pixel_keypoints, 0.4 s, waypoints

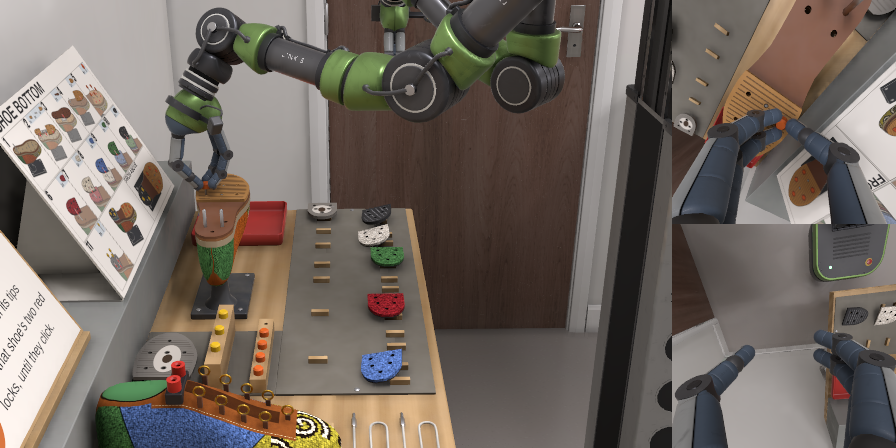R 119 -318 1829, 1 91 41, -3 41 -91, 65, tips 0 -41 146, 12 40 146, -12 40 146. L -218 -73 1453, 7 89 45, -87 28 -42, 3, tips 0 10 146, 12 -11 146, -12 -9 147. Base. Camera 710, -1 -91 -41

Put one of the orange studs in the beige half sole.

R557182500555263498557276501t500500500i500500500m500500500 L359337504363443503373438502t500496498i500503499m500503499
